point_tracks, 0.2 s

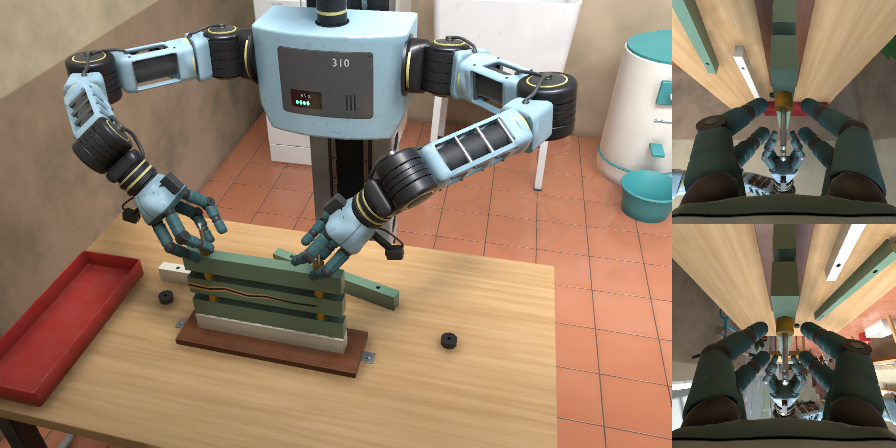R -215 28 1014, 67 68 29, 26 -58 77, 33, tips 19 -24 132, 19 25 131, -19 25 131, -19 -25 131. L -38 51 972, -62 51 60, -26 59 -77, 33, tips 19 25 131, 19 -25 131, -19 -25 131, -19 25 131. Base. Camera 839, -4 -80 -60
0: (150.7, 189.6, 0.979)
1: (198.8, 249.8, 0.994)
2: (212.3, 230.6, 1.034)
3: (0.019, -0.024, 0.132)
4: (0.019, 0.025, 0.131)
5: (-0.019, 0.025, 0.131)
6: (-0.019, -0.025, 0.131)
10: (359.2, 216.2, 0.900)
11: (305.9, 265.9, 0.951)
12: (315.7, 244.9, 0.992)
13: (0.019, 0.025, 0.131)
14: (0.019, -0.025, 0.131)
15: (-0.019, -0.025, 0.131)
16: (-0.019, 0.025, 0.131)
base: (0.000, 0.000, 0.000)

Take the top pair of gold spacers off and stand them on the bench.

0: (152.1, 190.6, 0.981)
1: (204.2, 244.7, 1.008)
2: (209.5, 237.0, 1.024)
3: (0.019, -0.013, 0.131)
4: (0.019, 0.013, 0.131)
5: (-0.019, 0.014, 0.132)
6: (-0.019, -0.012, 0.131)
10: (359.6, 216.8, 0.901)
11: (308.4, 262.0, 0.961)
12: (314.2, 249.6, 0.985)
13: (0.019, 0.013, 0.131)
14: (0.019, -0.013, 0.131)
15: (-0.019, -0.014, 0.131)
16: (-0.019, 0.013, 0.131)
